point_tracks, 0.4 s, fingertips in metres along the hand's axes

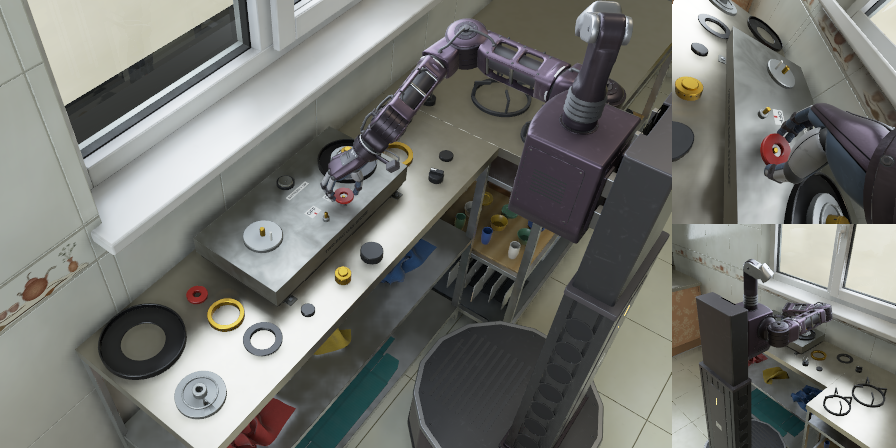R 17 -70 1602, -1 65 76, -98 15 -14, 39, tips 12 12 104, 20 64 105, 5 63 105, -8 35 49, -18 34 45. Base. Camera 1232, 0 -67 -74
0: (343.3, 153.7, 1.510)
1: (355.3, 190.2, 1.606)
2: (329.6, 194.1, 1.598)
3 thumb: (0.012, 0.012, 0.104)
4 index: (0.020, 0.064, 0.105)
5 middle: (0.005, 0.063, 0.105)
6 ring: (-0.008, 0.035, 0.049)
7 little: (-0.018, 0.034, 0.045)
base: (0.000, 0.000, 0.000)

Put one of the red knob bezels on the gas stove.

0: (343.1, 157.2, 1.517)
1: (352.0, 193.7, 1.612)
2: (332.6, 196.7, 1.605)
3 thumb: (0.013, 0.019, 0.104)
4 index: (0.020, 0.059, 0.104)
5 middle: (0.005, 0.060, 0.104)
6 ring: (-0.008, 0.035, 0.050)
